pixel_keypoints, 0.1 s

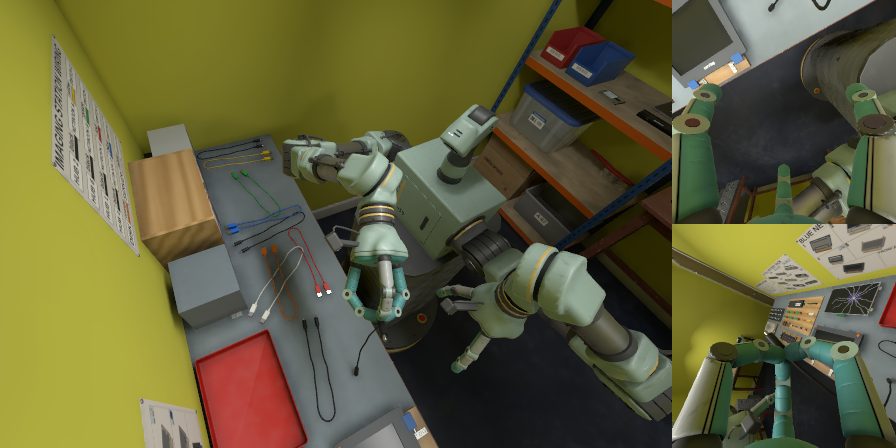R 69 150 472, 0 96 -27, -9 27 96, 1, tips 0 -7 131, 9 4 133, -8 3 133. L 264 204 604, -9 56 82, -50 -74 45, 142, tips 0 82 147, 71 -41 147, -71 -41 147. Base. Camera 1714, 9 -56 -82

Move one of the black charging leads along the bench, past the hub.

R521520603526622639524621626t500505497i490496493m510495492 L664622500 B500500500
